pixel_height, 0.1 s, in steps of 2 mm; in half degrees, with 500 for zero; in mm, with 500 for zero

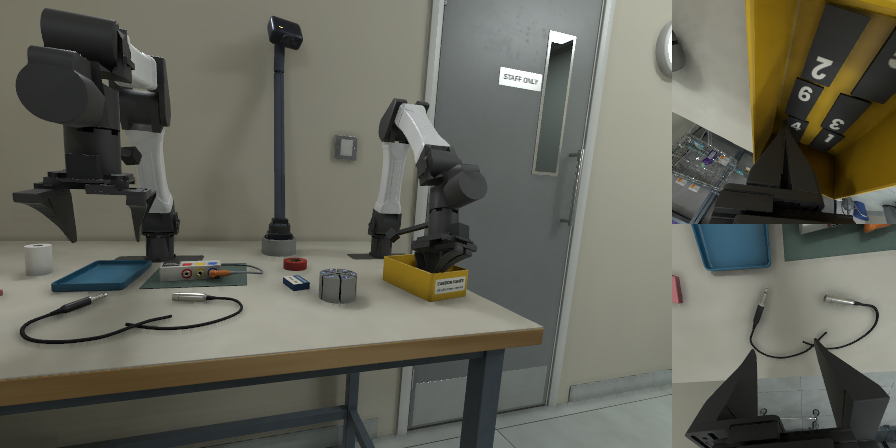R -328 88 457, -3 100 5, 92 0 38, 75. L 184 189 611, -8 92 -39, 86 26 44, 0. Camera 1057, 1 12 99, 100 -5 0

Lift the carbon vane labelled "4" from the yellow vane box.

R106233485 L425282436505499496500
